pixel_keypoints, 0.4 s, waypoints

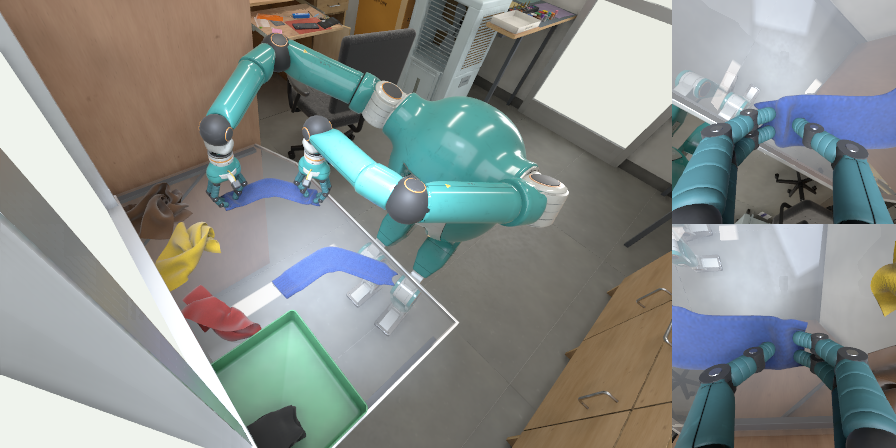R -308 -75 930, -13 61 78, -76 45 -47, 19, tips 0 -18 145, 12 18 146, -12 18 146. L -73 -88 977, -12 61 78, -95 -30 9, 18, tips 0 18 145, 12 -17 146, -12 -17 146. Base. Camera 1574, 12 -61 -78

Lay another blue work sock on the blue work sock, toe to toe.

R389413504399456501391462507t500507500i500494500m500494500 L476410502469453501477457502t500493500i500506500m500507500 B500500500
